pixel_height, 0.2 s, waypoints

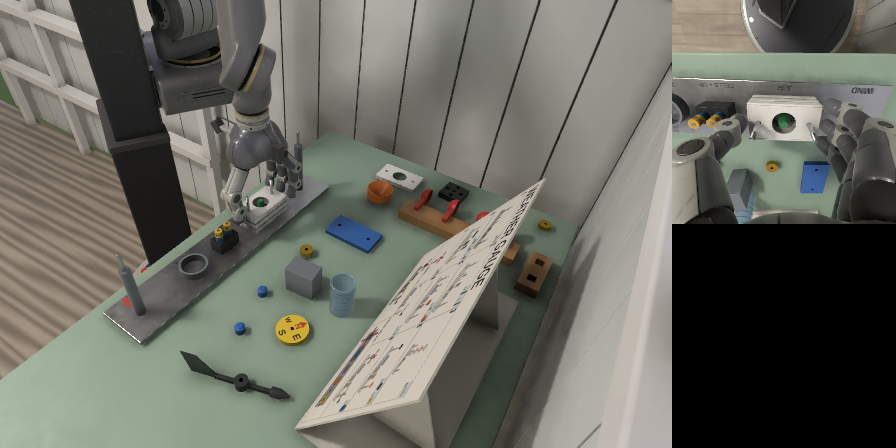R -129 602 726, 1 100 1, 59 -1 81, 99, tips 0 -62 176, 30 60 178, 0 60 178, -30 60 178. Base. Camera 665, 3 68 74, 100 -4 0

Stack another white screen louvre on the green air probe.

R259190079500500500507t500494500i500506500m500505500r500505500 B500500500
